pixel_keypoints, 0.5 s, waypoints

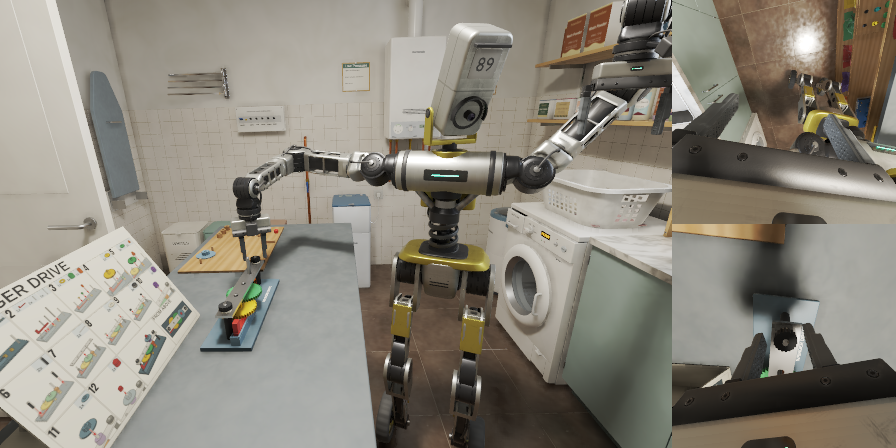R -249 94 995, 3 95 32, 95 -13 28, 48. L 563 -190 647, 3 95 31, -92 -10 39, 110. Base. Camera 507, -3 -95 -32

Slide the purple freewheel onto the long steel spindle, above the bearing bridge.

R412459654404508656422502669 L794258500 B500500500
